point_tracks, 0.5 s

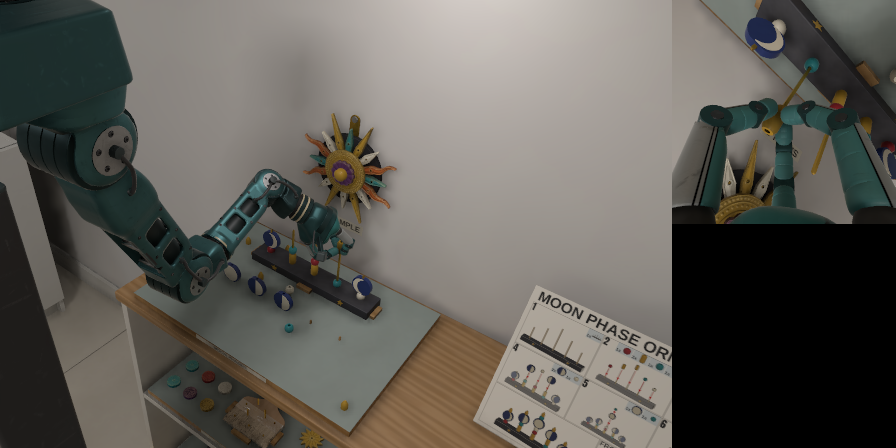R 2 58 1279, 36 53 77, -87 -11 49, 9, tips 0 -16 152, 5 3 146, -14 8 152. Base. Camera 952, 8 -81 -58
0: (315.3, 220.5, 1.187)
1: (341.3, 249.2, 1.272)
2: (330.4, 247.5, 1.286)
3: (0.000, -0.016, 0.152)
4: (0.005, 0.003, 0.146)
5: (-0.014, 0.008, 0.152)
base: (0.000, 0.000, 0.000)

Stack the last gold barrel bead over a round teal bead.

0: (315.2, 223.5, 1.191)
1: (339.4, 251.6, 1.279)
2: (331.7, 250.4, 1.289)
3: (0.000, -0.007, 0.148)
4: (0.005, 0.002, 0.146)
5: (-0.004, 0.000, 0.146)
